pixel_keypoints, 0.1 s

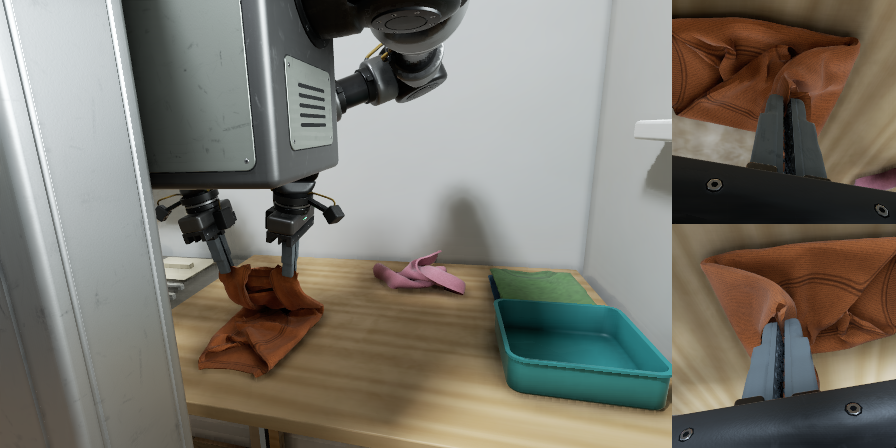R -87 83 721, -9 92 38, -28 34 -89, 4. L -217 82 758, 25 92 29, 26 -35 90, 4. Base. Camera 388, -5 -97 -24

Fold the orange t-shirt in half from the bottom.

R453486476452571482446581475 L363485479390566484382577477
